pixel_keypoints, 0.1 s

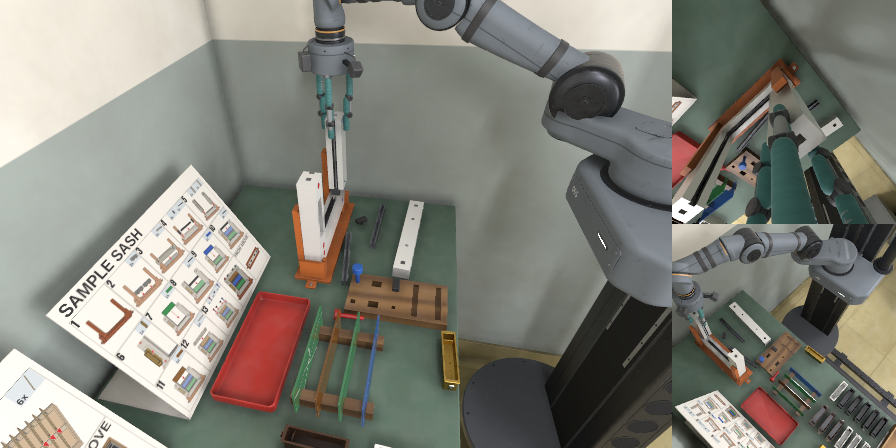R -5 -239 959, 3 77 63, 21 -62 75, 47. Base. Camera 1468, -3 -77 -64

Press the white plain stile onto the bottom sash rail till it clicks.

R495280502496357519498349488 B500500500
